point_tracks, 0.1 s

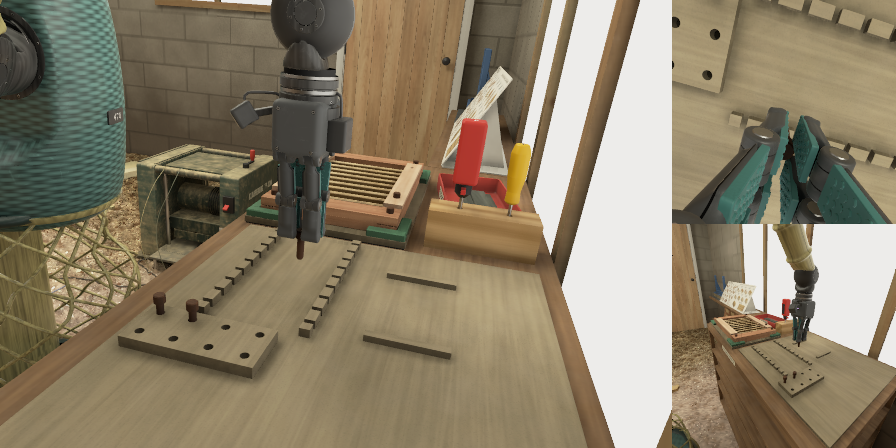R -41 -1 585, -7 93 36, 26 -33 91, 8. Base. Camera 344, 7 -93 -36
0: (306.3, 121.8, 0.541)
1: (297.1, 225.8, 0.573)
2: (304.6, 218.2, 0.598)
base: (0.000, 0.000, 0.000)

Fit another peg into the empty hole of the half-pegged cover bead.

0: (330.1, 111.2, 0.595)
1: (321.7, 205.9, 0.630)
2: (326.0, 201.3, 0.648)
